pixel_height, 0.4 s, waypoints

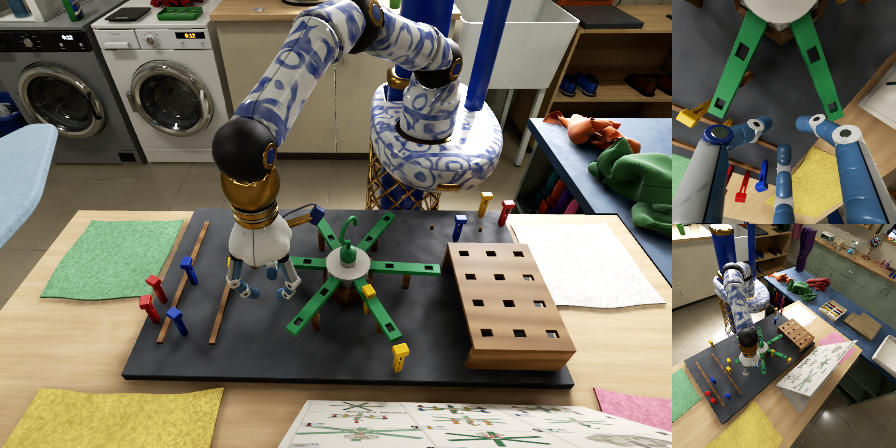R -115 498 384, -1 100 -2, -4 -2 -100, 32, tips 0 -24 147, 21 12 147, -21 12 147. Base. Camera 614, -1 69 73, 100 1 0

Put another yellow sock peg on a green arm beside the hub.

R227250113503479499501t500500500i501500500m500500500 B500500500
